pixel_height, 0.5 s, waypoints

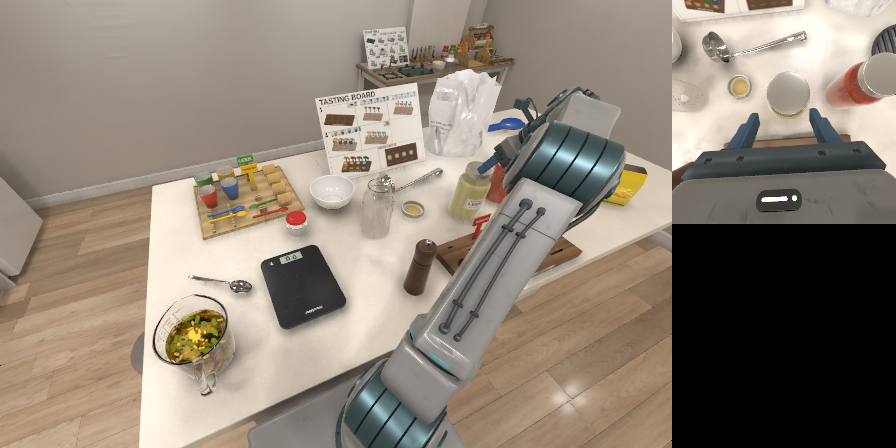R 436 434 679, -19 88 44, 92 0 39, 72. Base. Head -24 44. Camera 642, 0 69 72, 100 0 0

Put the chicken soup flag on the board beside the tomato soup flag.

R423156213507499504500 B500500500
